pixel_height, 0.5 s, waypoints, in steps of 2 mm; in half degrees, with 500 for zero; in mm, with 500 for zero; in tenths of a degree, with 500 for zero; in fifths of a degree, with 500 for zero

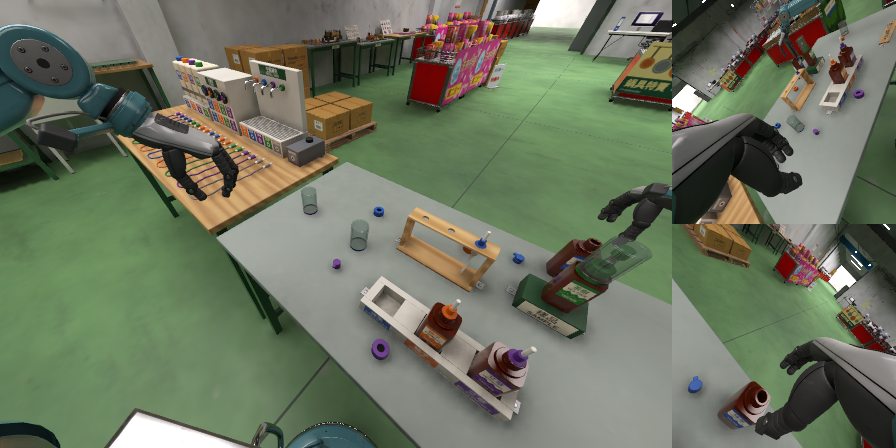R 624 360 352, -1 100 0, 50 0 87, 75, tips 15 2 124, 23 92 126, 6 92 125. L -227 248 338, 0 100 -1, -92 0 -39, 26, tips 15 -26 125, 23 -67 125, 6 -67 125. Base. Head 12 45. Camera 1340, 0 70 71, 100 0 0

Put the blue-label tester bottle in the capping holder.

R582252446500503499501t500500500i500500500m500500500 L212190546t500500500m500500500 B500500500
